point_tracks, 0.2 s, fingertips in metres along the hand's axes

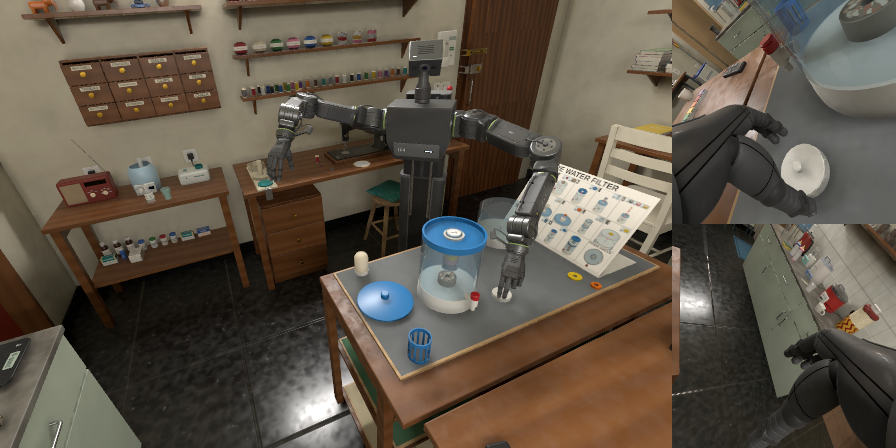R -177 -176 1163, 6 86 51, -39 49 -78, 81, tips 13 -10 103, 18 89 104, 3 90 105, -11 90 102, -24 88 86. L 538 203 1072, 7 85 51, 48 -48 73, 71, tips 12 2 105, 20 -82 106, 6 -81 105, -8 -34 55, -18 -33 50. Base. Camera 1570, -7 -85 -52
0: (279.2, 138.5, 1.102)
1: (291.4, 167.4, 1.202)
2: (276.6, 178.1, 1.123)
3 thumb: (0.013, -0.010, 0.103)
4 index: (0.018, 0.089, 0.104)
5 middle: (0.003, 0.090, 0.105)
6 ring: (-0.011, 0.090, 0.102)
7 little: (-0.024, 0.088, 0.086)
10: (510.0, 256.0, 1.010)
11: (504.1, 277.6, 1.105)
12: (500.8, 295.1, 1.039)
13 thumb: (0.012, 0.002, 0.105)
14 index: (0.020, -0.082, 0.106)
15 middle: (0.006, -0.081, 0.105)
16 ring: (-0.008, -0.034, 0.055)
17 little: (-0.018, -0.033, 0.050)
base: (0.000, 0.000, 0.000)

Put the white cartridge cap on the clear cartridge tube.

0: (279.1, 138.6, 1.102)
1: (291.3, 167.4, 1.202)
2: (276.5, 178.2, 1.123)
10: (508.2, 261.4, 1.020)
11: (502.4, 283.2, 1.111)
12: (499.3, 299.2, 1.051)
13 thumb: (0.013, -0.001, 0.105)
14 index: (0.020, -0.079, 0.106)
15 middle: (0.006, -0.078, 0.105)
